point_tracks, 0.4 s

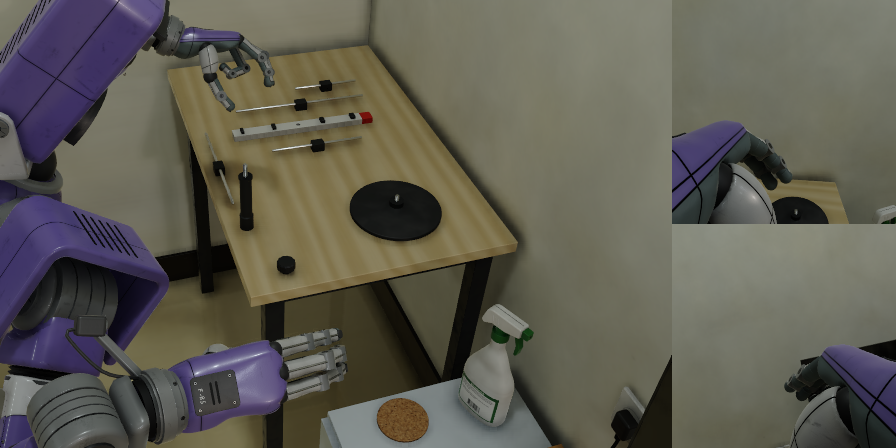R -57 127 823, 33 -5 94, 93 -17 -34, 96, tips 15 -12 123, 21 106 124, 4 106 125, -13 107 122. L -143 -219 1328, 51 83 23, -76 55 -34, 64, tips 15 -7 124, 24 -83 126, 6 -87 125, -10 -41 66. Base. Camera 997, 5 -76 -65
0: (224.8, 375.3, 0.710)
1: (229.0, 355.0, 0.843)
2: (332.1, 341.2, 0.804)
3: (0.015, -0.012, 0.123)
4: (0.021, 0.106, 0.124)
5: (0.004, 0.106, 0.125)
6: (-0.013, 0.107, 0.122)
10: (207.8, 24.6, 1.300)
11: (226.9, 102.4, 1.314)
12: (267.6, 77.0, 1.342)
13: (0.015, -0.007, 0.124)
14: (0.024, -0.083, 0.126)
15: (0.006, -0.087, 0.125)
16: (-0.010, -0.041, 0.066)
base: (0.000, 0.000, 0.000)

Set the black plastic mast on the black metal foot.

0: (224.6, 375.3, 0.710)
1: (228.9, 355.0, 0.843)
2: (332.0, 341.1, 0.804)
10: (220.3, 45.5, 1.310)
11: (229.7, 121.0, 1.348)
12: (261.0, 106.4, 1.371)
13: (0.015, -0.017, 0.124)
14: (0.024, -0.074, 0.126)
15: (0.007, -0.074, 0.125)
